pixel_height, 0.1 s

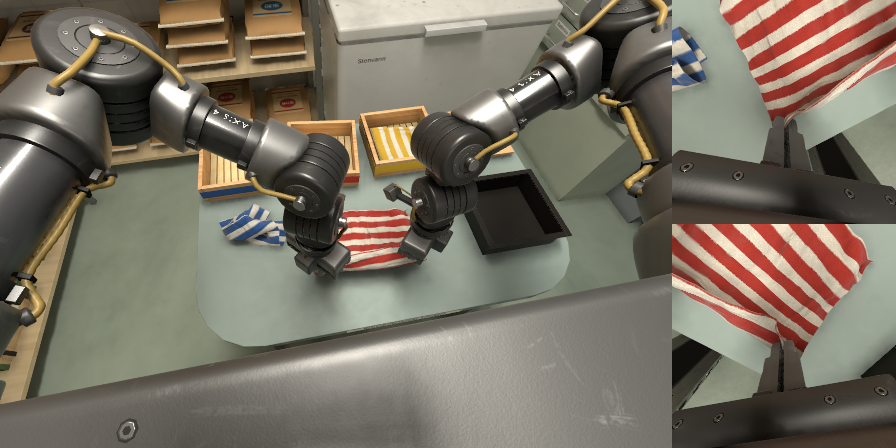R 161 591 265, 0 100 0, 54 0 84, 3. L -32 591 231, 0 100 0, 79 0 -61, 3. Camera 682, 0 87 49, 100 0 0

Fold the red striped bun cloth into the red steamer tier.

R412245096500501500497 L319260096500500500502
